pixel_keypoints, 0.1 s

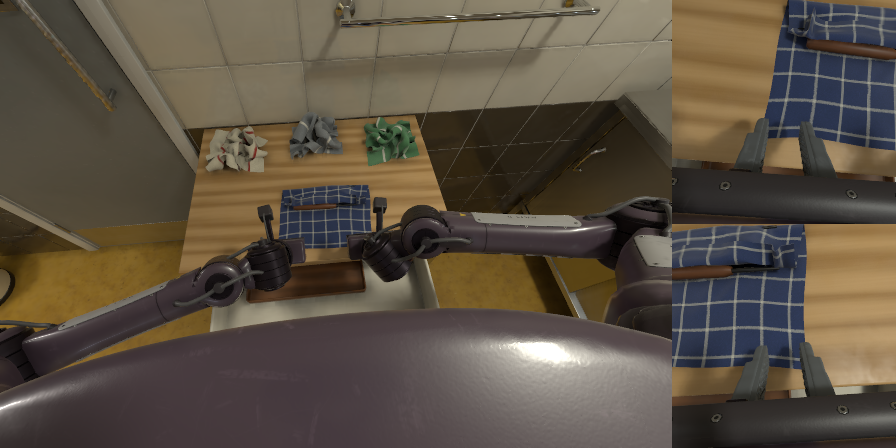R 74 33 681, -6 -12 99, 99 -10 5, 29. L -126 48 672, -7 -11 99, 99 -9 5, 29. Base. Camera 788, 0 -47 -88

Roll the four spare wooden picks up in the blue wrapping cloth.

R538533505519521504539518504 L440543506457527506437529506 B500500500
